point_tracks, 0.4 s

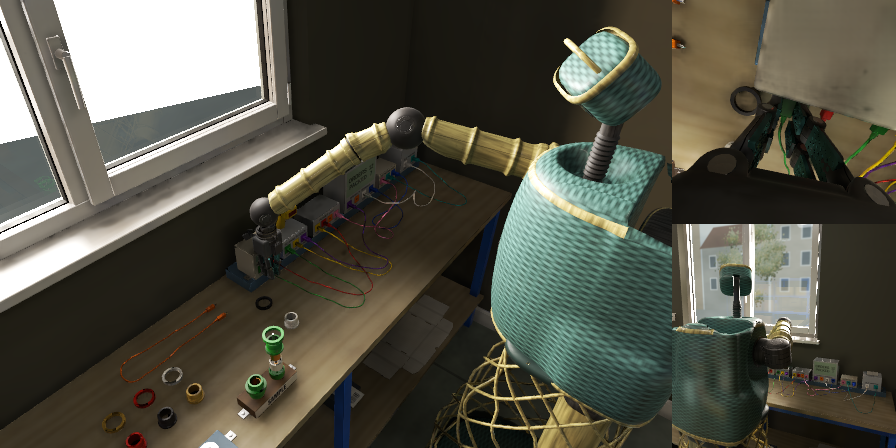R -214 150 1604, 0 81 59, 61 -47 64, 16. Camera 1162, 1 -81 -59
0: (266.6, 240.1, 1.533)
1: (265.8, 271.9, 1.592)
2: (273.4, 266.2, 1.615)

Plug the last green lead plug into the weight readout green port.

0: (263.8, 238.9, 1.537)
1: (264.8, 269.3, 1.602)
2: (269.1, 266.1, 1.615)
